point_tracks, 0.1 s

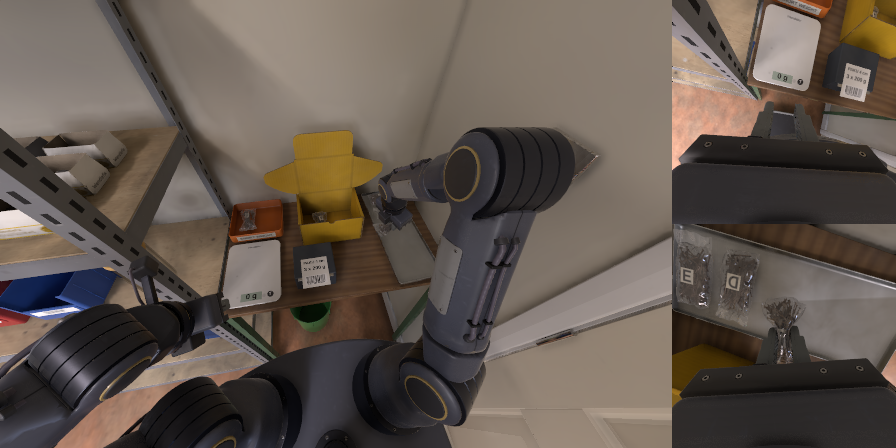R 188 1 753, 17 43 89, 56 69 -45, 16. L -237 165 438, -3 18 98, 95 -30 9, 28. Base. Head -11 50. Camera 1525, 0 -64 -77
0: (392.7, 205.3, 0.647)
1: (387.2, 219.5, 0.762)
2: (394.5, 227.0, 0.745)
10: (172.0, 323.1, 0.320)
11: (225.9, 303.2, 0.440)
12: (201.5, 311.4, 0.436)
base: (0.000, 0.000, 0.000)
head: (-0.193, 0.880)

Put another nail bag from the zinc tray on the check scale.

0: (385.5, 209.4, 0.616)
1: (379.1, 222.9, 0.731)
2: (387.2, 229.4, 0.718)
10: (172.0, 323.2, 0.320)
11: (225.8, 303.2, 0.440)
12: (201.5, 311.3, 0.436)
